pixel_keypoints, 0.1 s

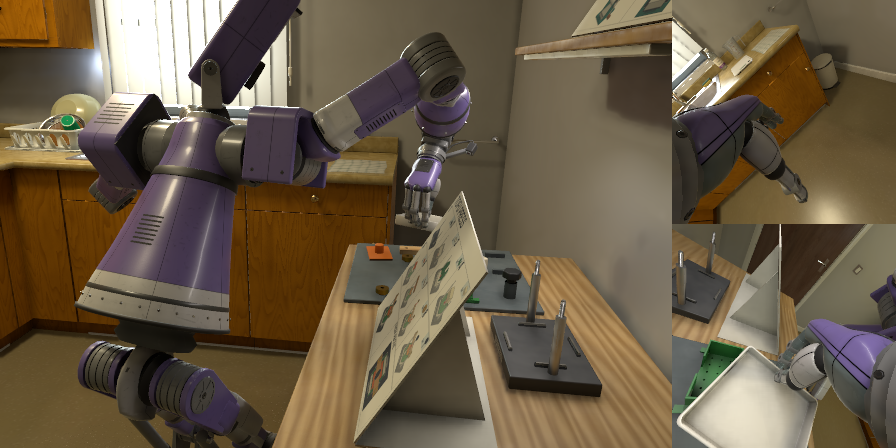R 195 -7 1190, -5 97 25, -46 20 -86, 0, tips 17 40 124, 22 53 125, 4 51 125, -12 49 121. L -331 -119 1583, -1 96 29, -37 26 -89, 96, tips 15 12 123, 21 -106 124, 4 -106 125, -13 -107 122. Base. Camera 1356, 2 -96 -29

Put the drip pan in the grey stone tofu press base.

R610398479606479482601481478t503533482i497481491m501491495r501498499 L387379500377445500399433500 B500500500
